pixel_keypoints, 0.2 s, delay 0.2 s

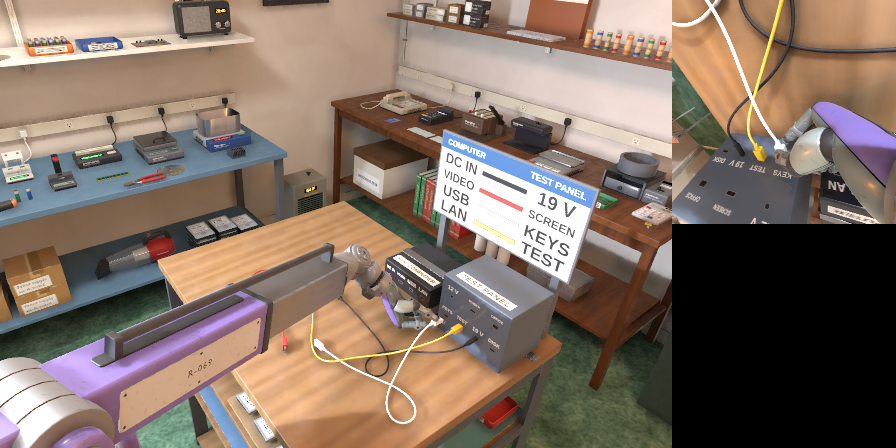R 227 224 1148, 97 16 -20, -4 86 51, 0, tips 15 44 122, 16 63 122, 6 33 71, -8 29 64, -17 31 56. Base. Camera 825, 2 -86 -50

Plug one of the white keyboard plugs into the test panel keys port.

R548622510598634505597643505t502515493i502485496m500500499r500501499l501500501 B500500500
